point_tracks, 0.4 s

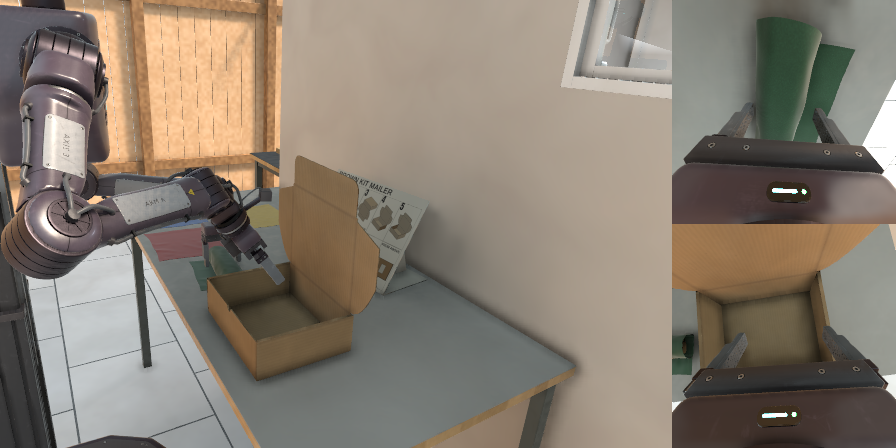R -149 93 1045, 45 71 55, 47 33 -82, 110. L -340 108 1437, -6 93 35, -88 12 -47, 86. Base. Camera 1461, 6 -94 -34
0: (236.3, 226.7, 0.979)
1: (256.9, 253.9, 1.098)
2: (278.0, 278.1, 0.992)
10: (220.9, 221.5, 1.394)
11: (204.2, 261.7, 1.412)
12: (239.1, 256.1, 1.461)
base: (0.000, 0.000, 0.000)

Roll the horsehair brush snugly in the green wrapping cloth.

0: (236.3, 226.7, 0.979)
1: (256.8, 253.9, 1.098)
2: (277.9, 278.1, 0.991)
10: (220.8, 222.0, 1.395)
11: (204.3, 262.2, 1.412)
12: (239.1, 256.5, 1.462)
